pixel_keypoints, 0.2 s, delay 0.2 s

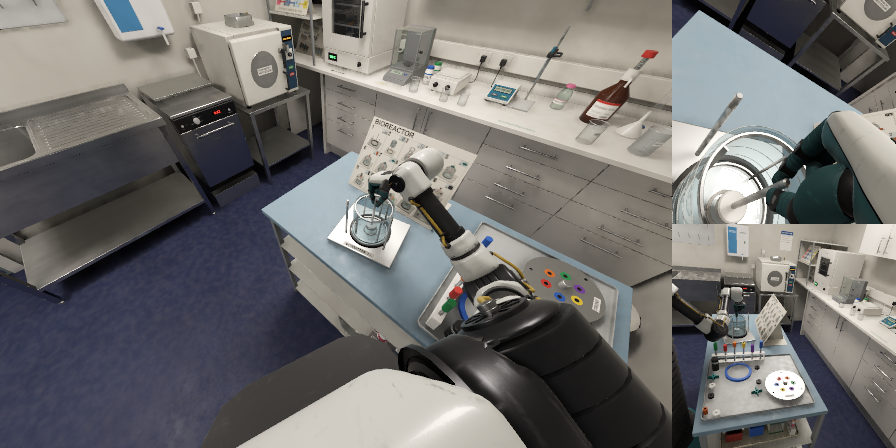R 131 -72 733, -2 64 77, -59 -63 51, 0, tips 15 38 124, 16 55 125, 7 45 62, -10 43 56, -22 42 51. Base. Head -25 50. Camera 688, 0 -64 -77

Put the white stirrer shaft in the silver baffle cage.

R545424507542471503536464510t503517494i503483493m500500500r500500500l501500500 B500500500 E501500
